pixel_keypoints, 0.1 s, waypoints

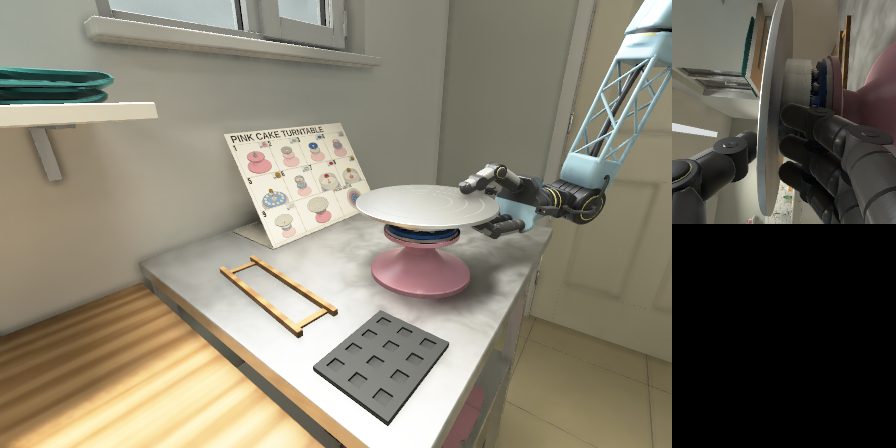R 247 -38 584, -95 5 -30, -6 94 33, 14, tips 0 -32 175, 30 6 177, 0 6 176, -30 6 177. Base. Camera 315, -4 -93 -35

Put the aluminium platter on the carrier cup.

R679466501631453500628483503t500504500i500504500m500504501r500504500 B500500500
